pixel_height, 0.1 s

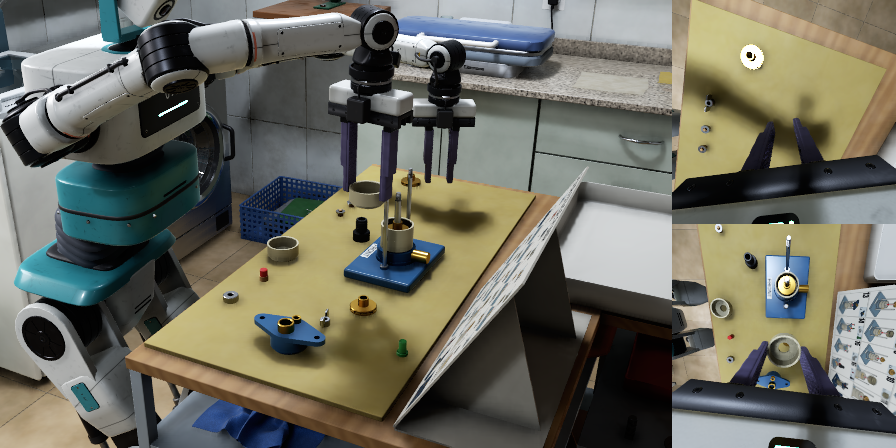R 54 499 1208, -1 100 0, 83 1 -56, 58. L 224 633 1599, 0 100 0, 100 0 -1, 35. Base. Camera 713, 0 42 91, 100 -1 0

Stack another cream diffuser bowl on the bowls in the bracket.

R378179228500511499490 L438175081500500500500 B500500500
